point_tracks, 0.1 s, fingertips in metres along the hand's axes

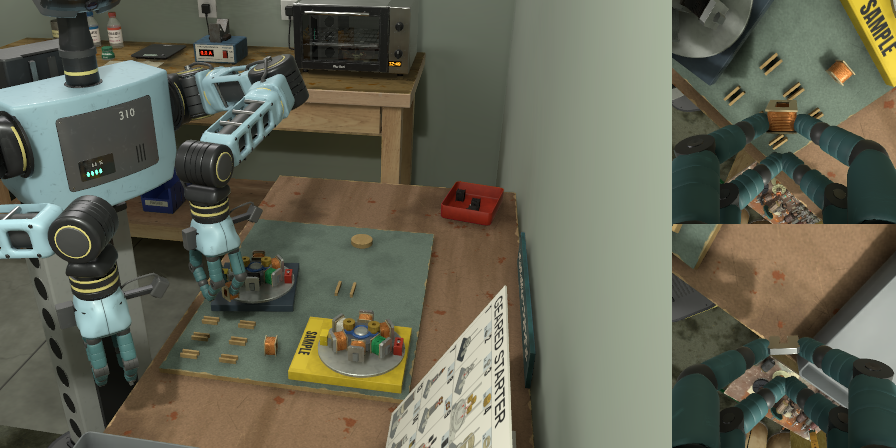R -307 202 944, 1 89 46, 48 40 -78, 18, tips 18 -17 130, 19 17 130, -19 6 130, -19 -3 131. L -193 107 1125, 2 89 45, 63 34 -70, 16, tips 19 14 129, 19 -18 131, -19 -6 130, -19 3 130. Base. Camera 733, -1 -89 -46
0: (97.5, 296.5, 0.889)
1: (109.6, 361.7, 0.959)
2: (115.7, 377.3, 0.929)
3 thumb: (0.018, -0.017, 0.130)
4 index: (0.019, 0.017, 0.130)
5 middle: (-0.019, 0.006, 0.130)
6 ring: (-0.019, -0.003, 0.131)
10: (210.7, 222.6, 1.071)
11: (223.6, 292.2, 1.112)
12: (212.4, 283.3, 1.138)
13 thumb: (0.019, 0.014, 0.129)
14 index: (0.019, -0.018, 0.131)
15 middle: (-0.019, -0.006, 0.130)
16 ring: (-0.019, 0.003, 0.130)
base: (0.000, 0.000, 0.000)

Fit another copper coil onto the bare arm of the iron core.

0: (97.7, 296.1, 0.889)
1: (110.9, 364.4, 0.953)
2: (114.6, 373.8, 0.935)
3 thumb: (0.019, 0.012, 0.116)
4 index: (0.020, -0.027, 0.095)
5 middle: (-0.019, -0.034, 0.095)
6 ring: (-0.019, 0.037, 0.092)
10: (195.3, 200.6, 1.141)
11: (204.6, 265.1, 1.188)
12: (200.0, 259.9, 1.205)
13 thumb: (0.019, -0.014, 0.113)
14 index: (0.019, 0.026, 0.099)
15 middle: (-0.019, 0.033, 0.095)
16 ring: (-0.019, -0.037, 0.093)
